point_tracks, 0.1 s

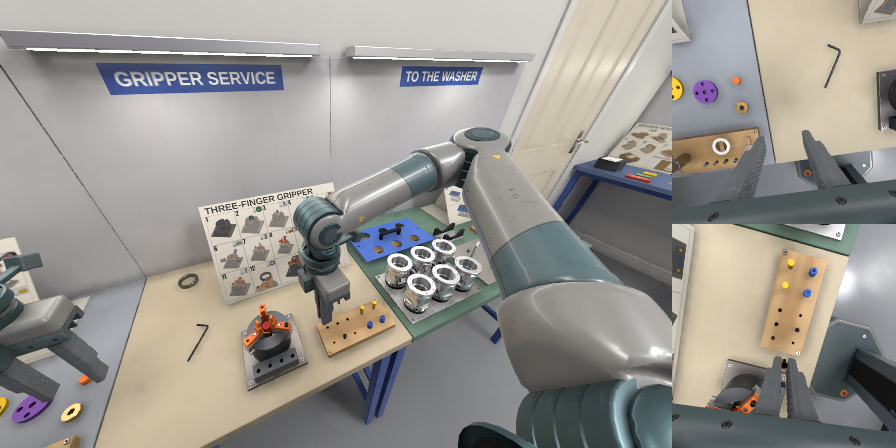R -26 210 516, 0 82 57, 51 49 -71, 8. L -435 261 373, 0 82 57, 91 -23 34, 54. Base. Camera 588, 0 -82 -57
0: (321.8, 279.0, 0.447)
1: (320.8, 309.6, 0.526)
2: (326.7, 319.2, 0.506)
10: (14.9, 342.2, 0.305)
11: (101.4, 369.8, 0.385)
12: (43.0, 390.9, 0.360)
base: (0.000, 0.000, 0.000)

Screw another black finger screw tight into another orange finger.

0: (292.4, 275.2, 0.423)
1: (295.2, 310.8, 0.496)
2: (301.8, 315.6, 0.486)
10: (14.5, 342.1, 0.304)
11: (101.2, 369.7, 0.385)
12: (42.7, 390.8, 0.360)
